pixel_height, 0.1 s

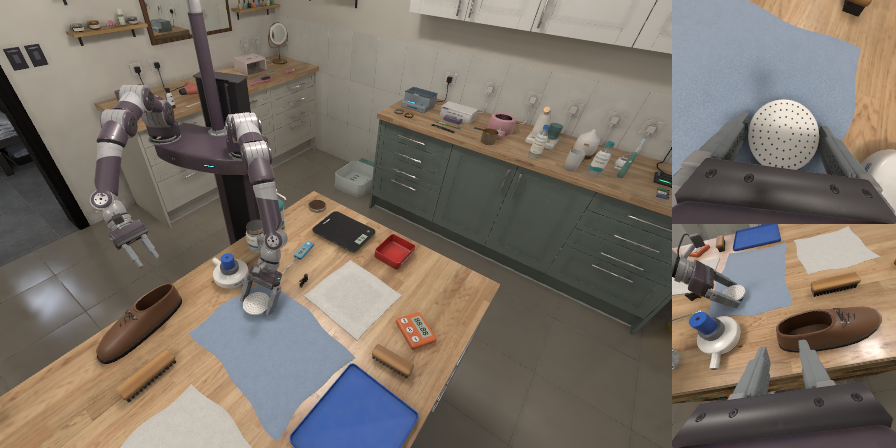R -568 810 761, 59 64 -49, -64 -1 -77, 42. L -228 937 696, -27 81 -51, -88 0 47, 94. Base. Camera 960, 2 65 76, 100 -3 0

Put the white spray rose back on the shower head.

R146259150 L256302023500500500460 B500500500
